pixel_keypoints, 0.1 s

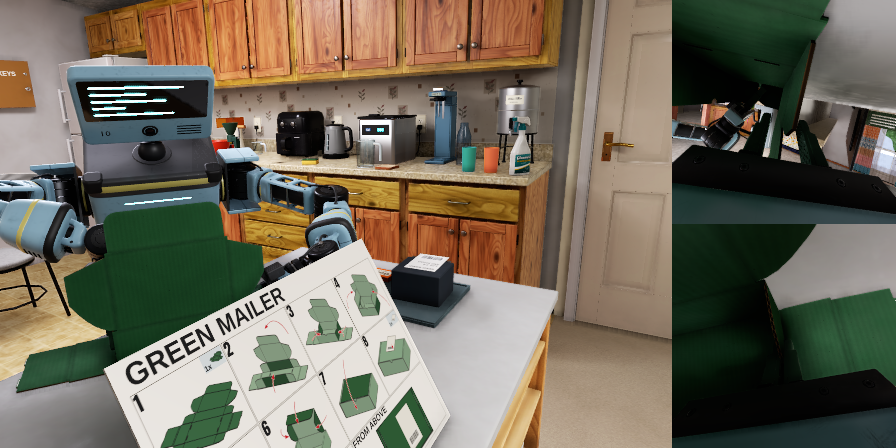R -432 234 913, 26 92 -28, -91 13 -40, 2. L -197 168 935, -85 43 -31, 42 19 -89, 36. Base. Camera 469, -3 -97 -25

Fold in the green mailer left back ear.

R274591502286677499276680501 L468574516426632525418617524 B500500500
